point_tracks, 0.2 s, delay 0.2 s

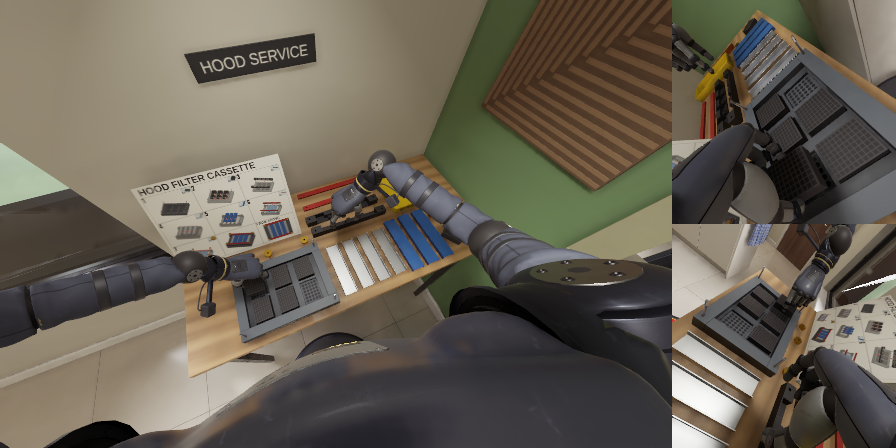R 29 -8 722, 0 53 85, -93 32 -20, 42, tips 15 8 124, 15 86 125, 6 44 74, -10 40 66, -22 39 60. L -255 177 694, -13 49 86, -92 26 -29, 33, tips 15 -14 124, 15 -78 125, 6 -45 63, -10 -42 56, -22 -42 51. Base. Head -18 58. Camera 747, 0 -53 -85
0: (345.5, 197.4, 0.620)
1: (352.8, 217.6, 0.728)
2: (335.2, 223.8, 0.716)
3: (0.015, 0.008, 0.124)
4: (0.015, 0.086, 0.125)
5: (0.006, 0.044, 0.074)
6: (-0.010, 0.040, 0.066)
7: (-0.022, 0.039, 0.060)
10: (244.6, 267.6, 0.591)
11: (244.0, 282.9, 0.687)
12: (261.5, 277.1, 0.702)
13: (0.015, -0.014, 0.124)
14: (0.015, -0.078, 0.125)
15: (0.006, -0.045, 0.063)
16: (-0.010, -0.042, 0.056)
17: (-0.022, -0.042, 0.051)
base: (0.000, 0.000, 0.000)
head: (-0.315, 1.013)

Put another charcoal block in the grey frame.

0: (345.5, 197.4, 0.620)
1: (352.7, 217.6, 0.728)
2: (335.2, 223.7, 0.716)
4: (0.015, 0.085, 0.125)
5: (0.006, 0.044, 0.075)
6: (-0.010, 0.041, 0.066)
7: (-0.021, 0.039, 0.060)
10: (247.4, 270.7, 0.609)
11: (249.0, 284.2, 0.707)
12: (261.2, 280.1, 0.718)
13: (0.016, -0.029, 0.122)
14: (0.016, -0.063, 0.123)
17: (-0.021, -0.041, 0.052)
head: (-0.318, 1.011)
